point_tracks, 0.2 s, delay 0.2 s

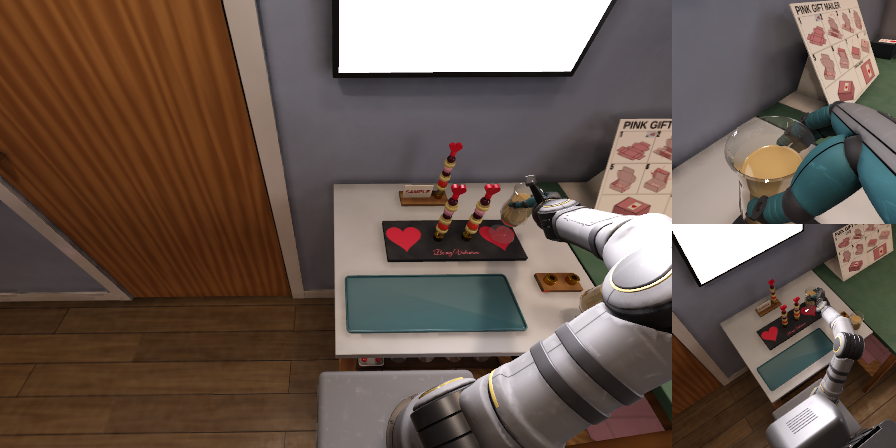R 465 -56 747, -21 -6 97, 95 -24 19, 52, tips 12 7 104, 17 71 105, 3 73 105. Base. Head -1 50. Camera 696, 0 -65 -76
0: (570.7, 199.7, 0.630)
1: (511.2, 203.7, 0.740)
2: (535.3, 197.1, 0.754)
3: (0.012, 0.007, 0.104)
4: (0.017, 0.071, 0.105)
5: (0.003, 0.073, 0.105)
base: (0.000, 0.000, 0.000)
head: (-0.012, 0.865)

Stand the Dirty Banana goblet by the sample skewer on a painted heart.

0: (569.2, 202.4, 0.634)
1: (512.8, 205.3, 0.745)
2: (531.9, 200.1, 0.756)
3: (0.014, 0.024, 0.103)
4: (0.017, 0.059, 0.105)
5: (0.003, 0.066, 0.104)
